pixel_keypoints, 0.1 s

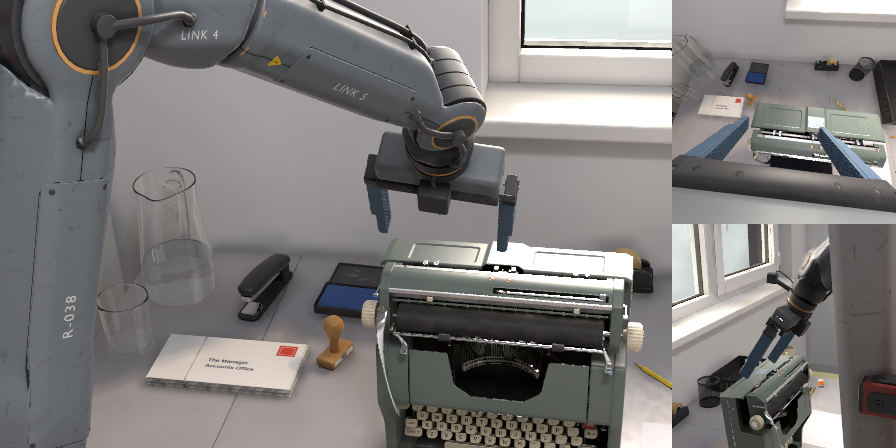R 124 6 1300, 11 45 88, 97 16 -20, 128. Camera 1764, -7 -86 -50

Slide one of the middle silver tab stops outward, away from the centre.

R607442505548502505672532506
